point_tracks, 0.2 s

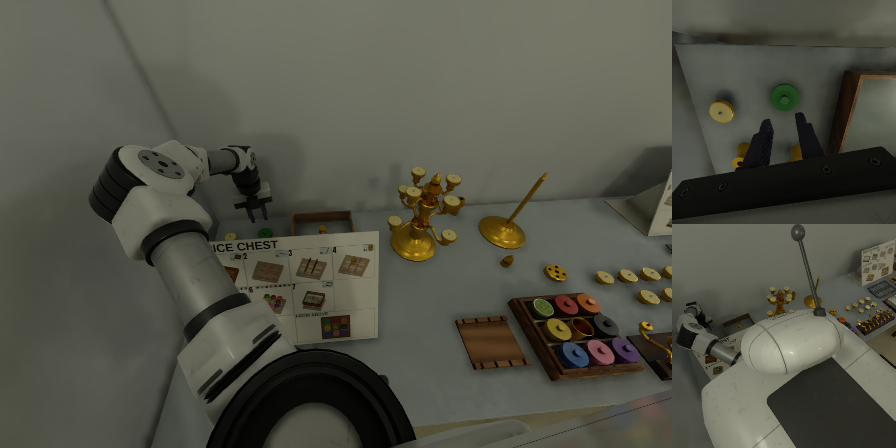R -255 -22 824, -1 68 73, 94 -24 23, 30. Base. Head -12 48. Camera 696, 0 -67 -74
0: (249.1, 187.9, 0.736)
1: (250.4, 218.0, 0.819)
2: (265.6, 214.6, 0.830)
base: (0.000, 0.000, 0.000)
head: (-0.208, 0.839)

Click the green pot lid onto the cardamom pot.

0: (250.8, 192.9, 0.751)
1: (251.9, 222.0, 0.833)
2: (266.8, 218.5, 0.845)
head: (-0.207, 0.839)
